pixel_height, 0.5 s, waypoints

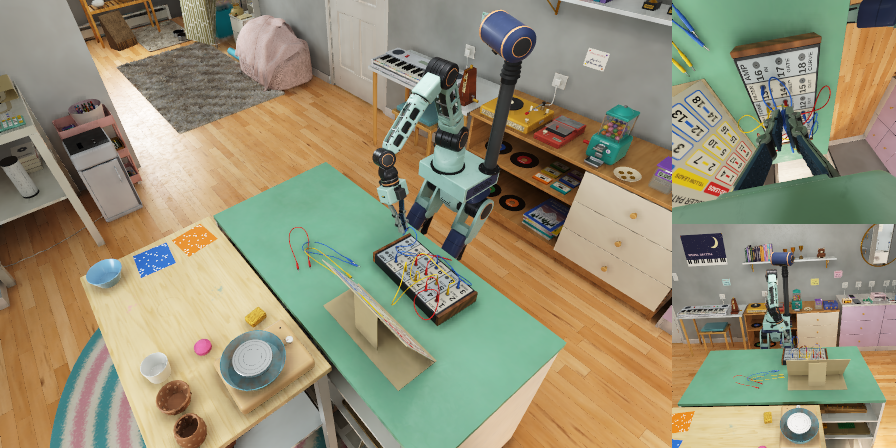R 184 1144 1183, 24 92 -30, 77 0 63, 8. Base. Camera 1342, -4 68 73, 100 6 0

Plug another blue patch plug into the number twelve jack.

R422241134473524481492
